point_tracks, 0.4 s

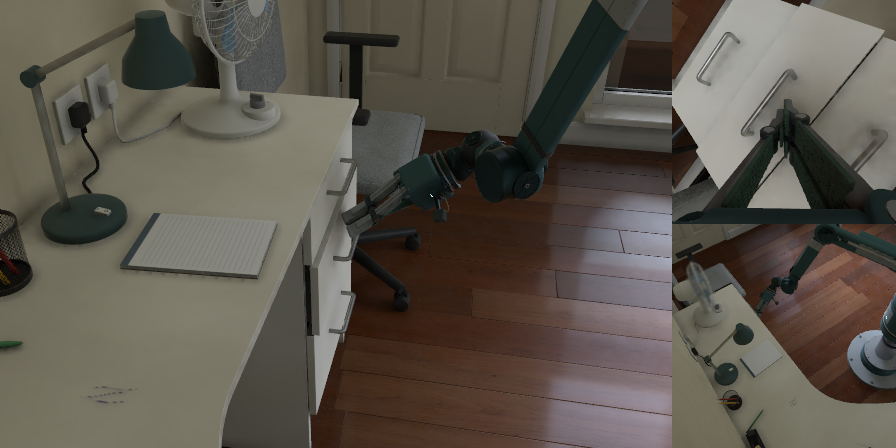R 41 -3 1509, -83 48 27, -46 -33 -83, 0. Camera 940, -1 -84 -54
0: (402.5, 194.2, 1.476)
1: (356.2, 223.2, 1.517)
2: (352.2, 220.1, 1.500)

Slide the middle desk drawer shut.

0: (395.1, 193.5, 1.478)
1: (349.2, 222.4, 1.519)
2: (345.0, 219.4, 1.503)
